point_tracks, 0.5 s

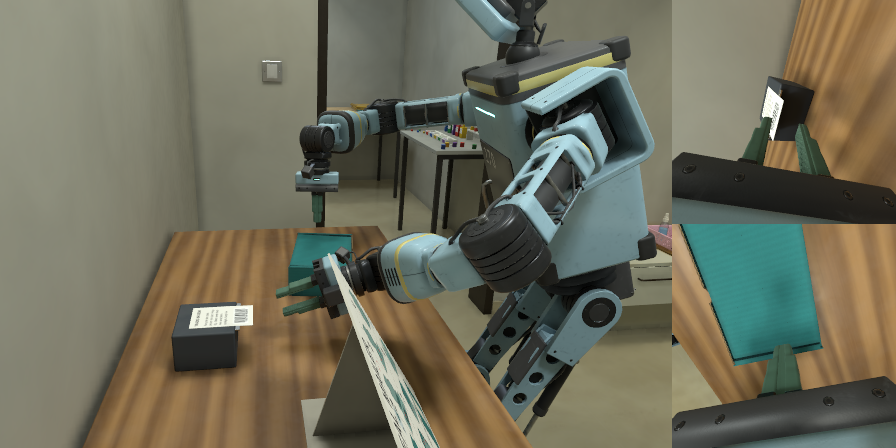R -50 -18 1347, -1 97 23, -100 -1 2, 0. L -98 151 975, -95 31 1, 29 88 38, 32. Base. Camera 1333, 2 -94 -33
0: (316.3, 171.9, 1.319)
1: (320.1, 216.5, 1.347)
2: (312.6, 216.4, 1.347)
10: (343.4, 281.8, 0.974)
11: (288.9, 311.5, 0.985)
12: (280.2, 289.6, 0.965)
base: (0.000, 0.000, 0.000)

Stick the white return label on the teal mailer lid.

0: (308.6, 168.6, 1.333)
1: (314.7, 212.8, 1.358)
2: (307.3, 213.0, 1.359)
10: (334.6, 295.1, 0.967)
11: (275.6, 319.5, 0.965)
12: (270.4, 296.0, 0.948)
